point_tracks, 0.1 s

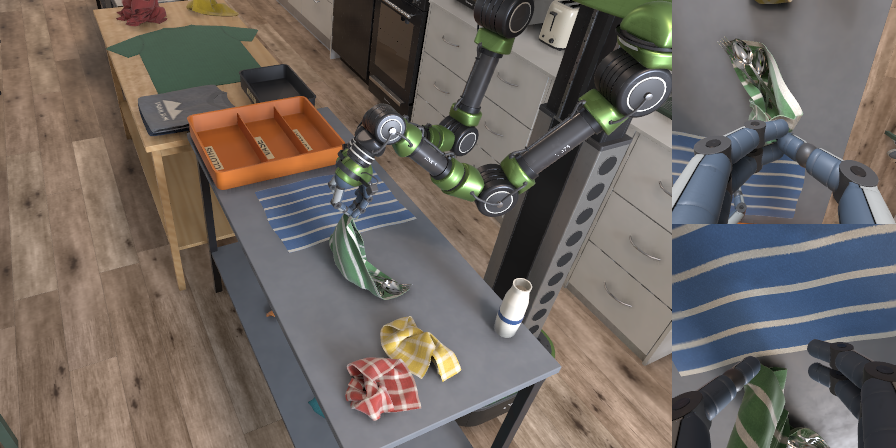R 38 -84 1576, -5 75 65, 95 -16 26, 42, tips 0 -30 145, 12 29 147, -12 29 146. L 34 -30 1308, -5 76 65, -89 27 -37, 0, tips 0 3 141, 12 -5 144, -12 -6 144. Base. Camera 1083, 5 -75 -65
0: (351.1, 159.3, 1.497)
1: (338.0, 195.4, 1.568)
2: (358.3, 192.2, 1.584)
3: (0.000, -0.030, 0.145)
4: (0.012, 0.029, 0.147)
5: (-0.012, 0.029, 0.146)
10: (352.8, 169.4, 1.230)
11: (345.7, 211.5, 1.304)
12: (353.0, 209.3, 1.312)
13: (0.000, 0.003, 0.141)
14: (0.012, -0.005, 0.144)
15: (-0.012, -0.006, 0.144)
base: (0.000, 0.000, 0.000)

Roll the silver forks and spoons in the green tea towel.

0: (351.2, 159.3, 1.497)
1: (338.1, 195.3, 1.568)
2: (358.3, 192.2, 1.584)
10: (348.9, 165.4, 1.225)
11: (341.9, 207.9, 1.300)
12: (349.2, 205.7, 1.307)
13: (0.000, -0.015, 0.129)
14: (0.012, 0.012, 0.135)
15: (-0.012, 0.012, 0.134)
